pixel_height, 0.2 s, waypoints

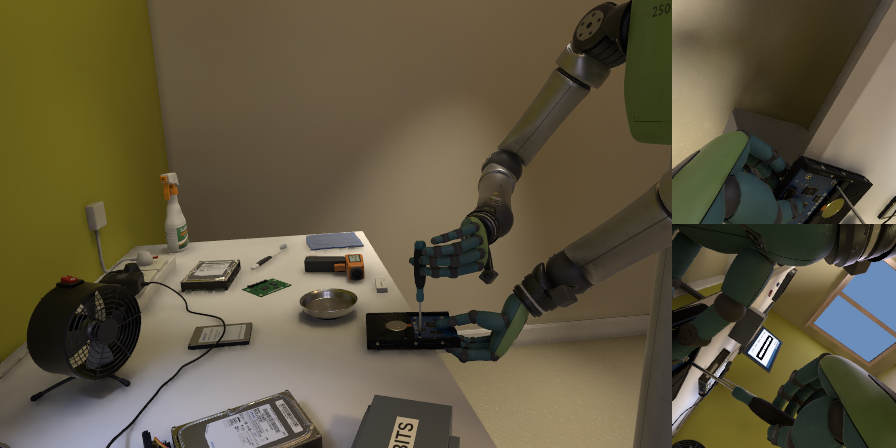R 127 237 679, -96 8 -28, 28 -2 -96, 13, tips 13 30 126, 21 58 124, 4 58 123, -12 66 122, -27 70 109. L 166 369 704, -96 6 29, -1 -98 18, 10, tips 16 -30 126, 22 -57 124, 5 -54 121, -12 -53 120, -28 -62 109. Camera 373, -1 24 97, 100 4 0

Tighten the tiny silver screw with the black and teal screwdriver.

R425266133501520500487t503529490i499488495m501489495r500500501l500500500 L444334002500500500490t501477493i499509496m500505497r500500500l500499500
